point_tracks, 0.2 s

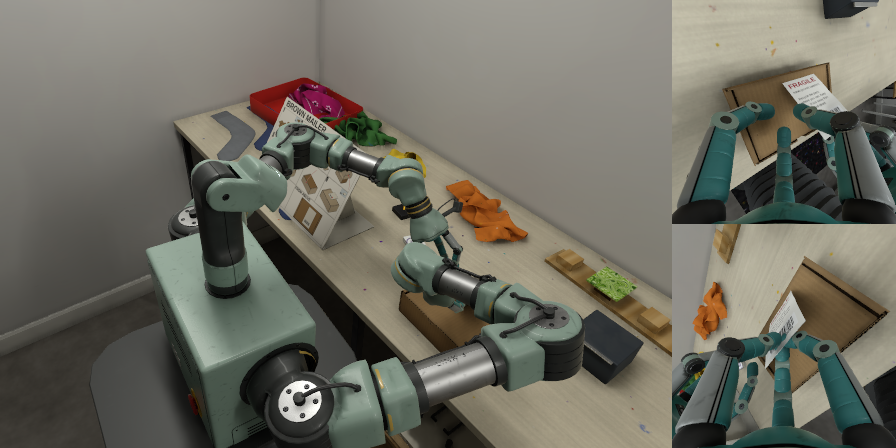R 272 161 1146, 52 34 79, -62 78 7, 0, tips 0 -11 145, 6 1 146, -4 0 146. L 262 101 1218, 44 86 27, 68 -13 -72, 26, tips 0 21 147, 18 -10 146, -18 -10 147. Base. Camera 984, 3 -77 -63
0: (437.4, 281.7, 1.051)
1: (459.5, 291.4, 1.145)
2: (453.8, 298.3, 1.146)
3: (0.000, -0.011, 0.145)
4: (0.006, 0.001, 0.146)
5: (-0.004, 0.000, 0.146)
10: (425.3, 222.4, 1.186)
11: (453.3, 264.9, 1.202)
12: (437.3, 266.2, 1.235)
13: (0.000, 0.021, 0.147)
14: (0.018, -0.010, 0.146)
15: (-0.018, -0.010, 0.147)
base: (0.000, 0.000, 0.000)

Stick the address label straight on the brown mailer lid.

0: (432.7, 290.2, 1.061)
1: (455.5, 298.5, 1.155)
2: (448.9, 306.6, 1.156)
3: (0.000, -0.002, 0.140)
4: (-0.010, -0.006, 0.135)
5: (0.013, -0.007, 0.135)
10: (425.2, 222.4, 1.186)
11: (453.4, 264.9, 1.201)
12: (437.2, 266.2, 1.235)
14: (0.018, -0.011, 0.146)
